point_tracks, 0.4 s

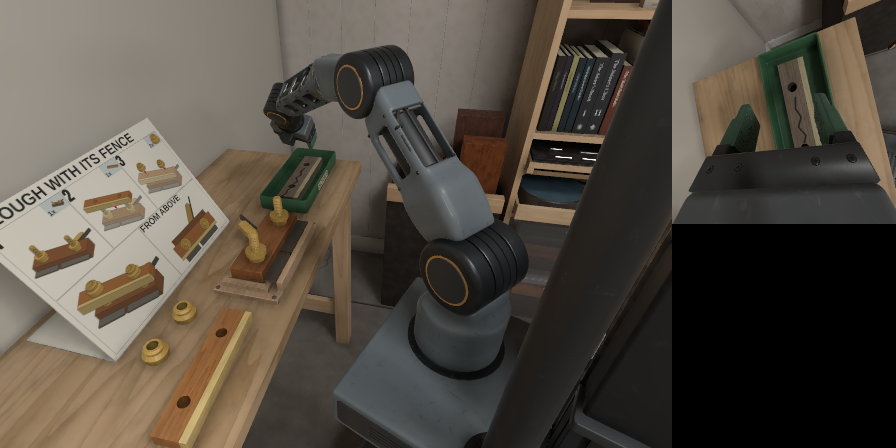R -101 -236 1079, 11 18 98, 94 31 -16, 69. Base. Camera 580, -2 -81 -59
0: (288.1, 116.5, 0.961)
1: (283.1, 131.7, 1.086)
2: (313.0, 140.8, 1.071)
base: (0.000, 0.000, 0.000)

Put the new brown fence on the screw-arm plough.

0: (286.3, 122.8, 0.858)
1: (274.7, 126.4, 0.976)
2: (295.3, 155.6, 0.975)
